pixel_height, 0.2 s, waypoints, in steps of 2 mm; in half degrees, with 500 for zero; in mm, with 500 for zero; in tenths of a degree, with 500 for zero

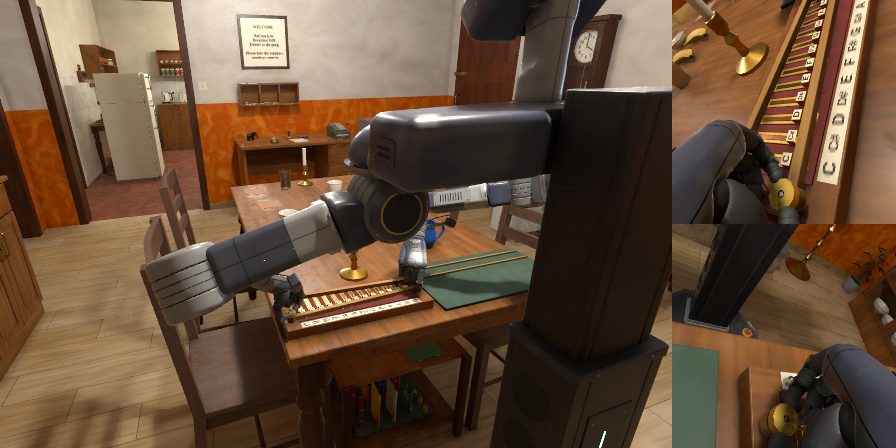R 226 568 959, 0 100 0, -19 0 -98, 13, tips 17 26 106, 18 63 107, 6 44 74, -10 40 66, -21 39 59. L -124 569 818, 0 100 0, -50 0 -86, 11, tips 17 -27 106, 18 -63 107, 7 -43 73, -10 -41 65, -21 -39 59. Base. Camera 1375, -1 36 93, 100 1 0

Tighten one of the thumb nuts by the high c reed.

R416285403500502500487t501515495i502486492m500500497r500500497l500500498 L289315403500501500489t502484494i503516492m500500497r500500497l501500497 B500500500
